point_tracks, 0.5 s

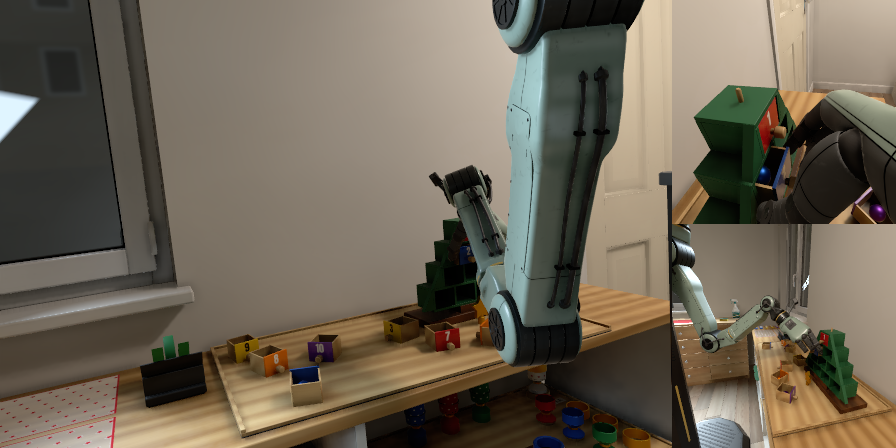R 315 66 1113, -17 72 67, 92 -13 38, 41, tips 19 14 149, 19 98 150, 8 52 88, -13 49 77. Base. Camera 391, -10 -99 -10
0: (486.7, 213.3, 1.032)
1: (456.6, 252.6, 1.101)
2: (477.5, 248.5, 1.124)
3: (0.019, 0.014, 0.149)
4: (0.019, 0.098, 0.150)
5: (0.008, 0.052, 0.088)
6: (-0.013, 0.049, 0.077)
base: (0.000, 0.000, 0.000)

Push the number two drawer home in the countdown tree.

0: (490.5, 211.1, 1.007)
1: (459.2, 252.0, 1.073)
2: (480.0, 248.0, 1.097)
3: (0.019, 0.015, 0.149)
4: (0.020, 0.097, 0.150)
5: (0.008, 0.053, 0.090)
6: (-0.013, 0.048, 0.079)
